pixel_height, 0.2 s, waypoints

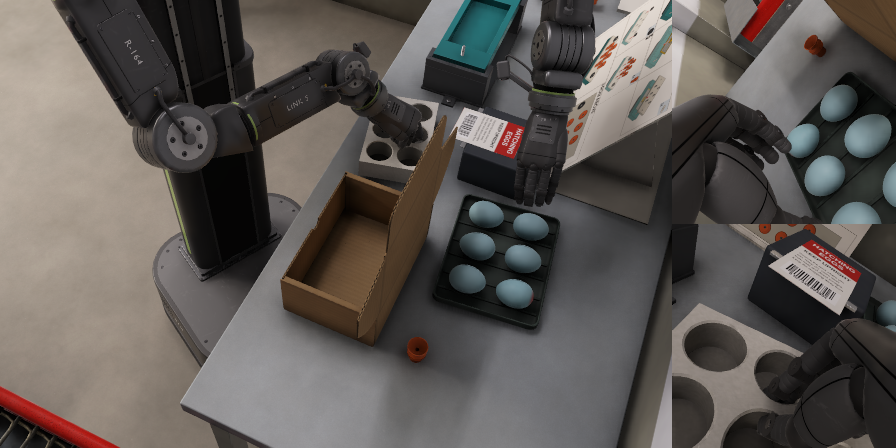R 122 950 870, 8 97 25, 95 1 -32, 7, tips 12 26 105, 20 44 106, 6 48 105, -8 34 52, -17 33 47. L 292 845 678, 13 99 -5, 35 0 94, 53, tips 13 -7 104, 18 -72 106, 3 -72 105, -10 -73 102, -23 -75 92. Base. Camera 989, 0 82 58, 100 0 0

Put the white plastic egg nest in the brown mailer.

R402117088499501500493t502511497i499498498m500497499r500500498l500500498 L527181144500500500499t500500500m500501500r500500500l500500500 B500500500
